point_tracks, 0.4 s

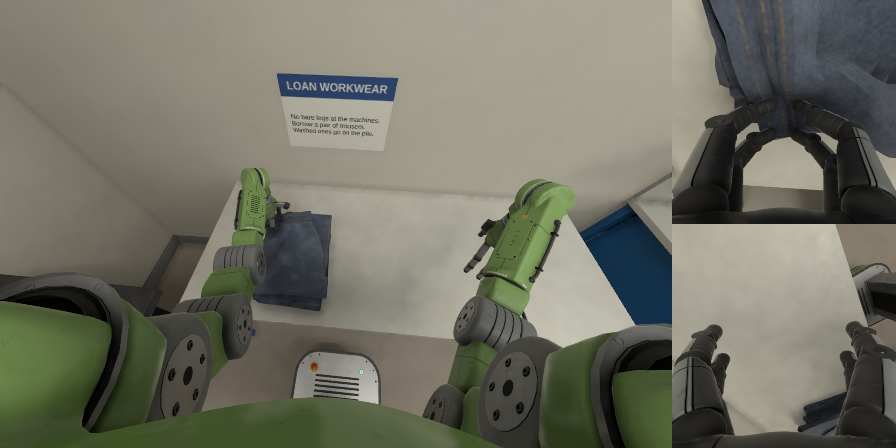R 445 91 687, 0 57 82, -58 67 -46, 126, tips 19 -74 146, 18 74 146, -18 75 146, -18 -74 146. L -258 -7 931, 0 52 85, -9 85 -52, 16, tips 19 16 146, 18 -16 146, -18 -15 146, -18 15 146. Base. Camera 883, 0 -57 -82
0: (504.2, 231.8, 0.588)
1: (486.3, 236.0, 0.721)
2: (473.0, 271.1, 0.654)
3: (0.019, -0.074, 0.146)
4: (0.018, 0.074, 0.146)
5: (-0.018, 0.075, 0.146)
6: (-0.018, -0.074, 0.146)
10: (265.0, 204.2, 0.828)
11: (271.8, 225.0, 0.921)
12: (273.8, 217.8, 0.940)
13: (0.019, 0.016, 0.146)
14: (0.018, -0.016, 0.146)
15: (-0.018, -0.015, 0.146)
16: (-0.018, 0.015, 0.146)
base: (0.000, 0.000, 0.000)

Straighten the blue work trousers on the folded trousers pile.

0: (504.2, 231.8, 0.588)
1: (486.3, 235.9, 0.721)
2: (472.9, 271.0, 0.654)
3: (0.019, -0.073, 0.146)
5: (-0.018, 0.074, 0.146)
10: (265.2, 204.8, 0.832)
11: (271.9, 225.5, 0.925)
12: (274.0, 218.2, 0.944)
13: (0.019, 0.016, 0.147)
14: (0.018, -0.016, 0.147)
15: (-0.018, -0.015, 0.147)
